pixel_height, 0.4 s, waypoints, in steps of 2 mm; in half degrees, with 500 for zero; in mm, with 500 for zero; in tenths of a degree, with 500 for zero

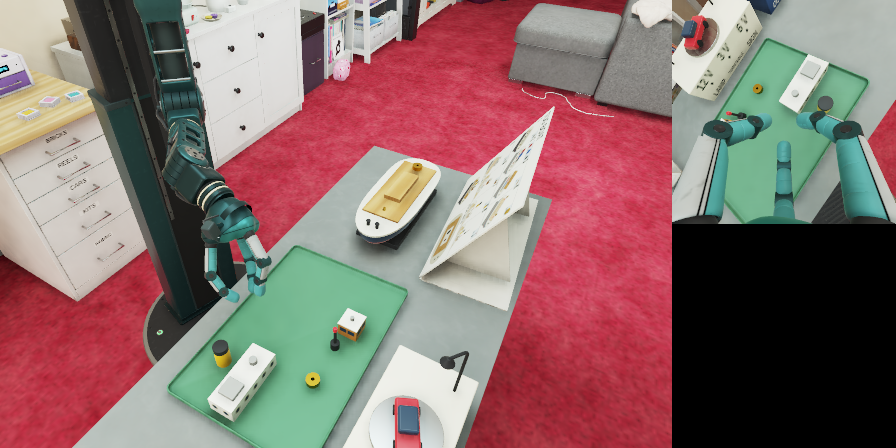R -149 597 511, 26 79 -55, -79 50 34, 35, tips 0 -25 153, 22 13 153, -23 13 152. Base. Camera 1516, 1 66 75, 100 -1 0

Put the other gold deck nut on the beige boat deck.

R247286460500500500501i500500500m499500500 B513500488
